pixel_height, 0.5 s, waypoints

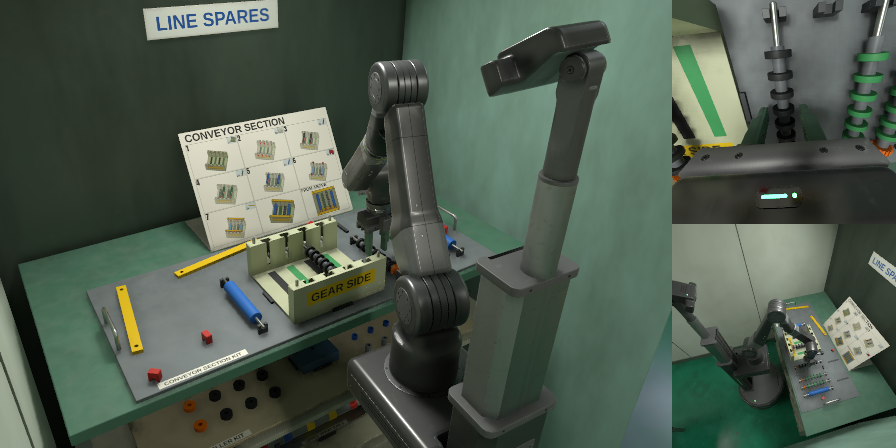R 124 823 1344, 0 100 0, 84 0 55, 42. Base. Camera 873, 1 49 87, 100 -1 0

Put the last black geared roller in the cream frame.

R375253033500500500460 B500500500
